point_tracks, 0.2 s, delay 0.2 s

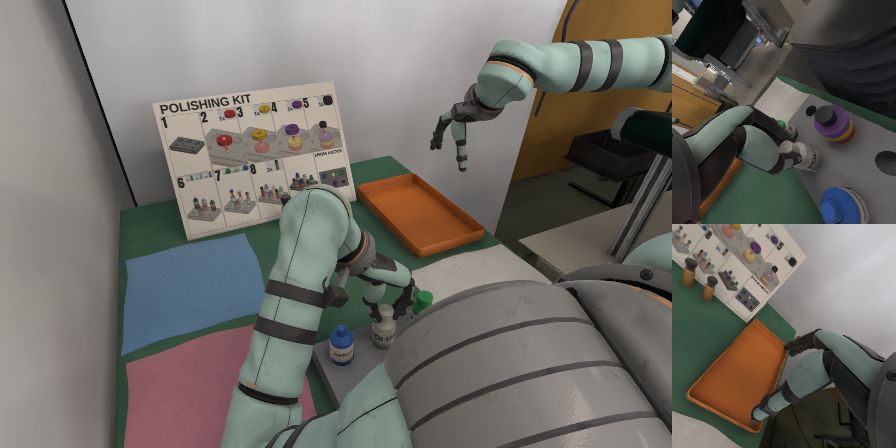R 215 -132 743, 0 82 58, -30 -55 78, 81, tips 13 -10 103, 18 89 104, 3 90 105. L 75 131 567, 0 82 58, -96 15 -22, 14, tips 14 -25 104, 16 -51 105, 3 -52 105. Base. Camera 532, 0 -82 -58
0: (458.8, 90.6, 0.674)
1: (461.8, 165.4, 0.704)
2: (434.1, 143.8, 0.782)
3: (0.013, -0.010, 0.103)
4: (0.018, 0.089, 0.104)
5: (0.003, 0.090, 0.105)
10: (393.3, 248.6, 0.497)
11: (375.3, 314.8, 0.563)
12: (396.8, 310.0, 0.570)
13: (0.014, -0.025, 0.104)
14: (0.016, -0.051, 0.105)
15: (0.003, -0.052, 0.105)
base: (0.000, 0.000, 0.000)

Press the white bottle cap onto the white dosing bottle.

0: (458.5, 90.7, 0.674)
1: (461.5, 165.4, 0.705)
2: (433.9, 143.8, 0.783)
10: (392.6, 253.2, 0.503)
11: (379.1, 317.4, 0.570)
12: (392.0, 314.6, 0.574)
13: (0.015, -0.049, 0.094)
14: (0.017, -0.036, 0.098)
15: (0.004, -0.043, 0.101)
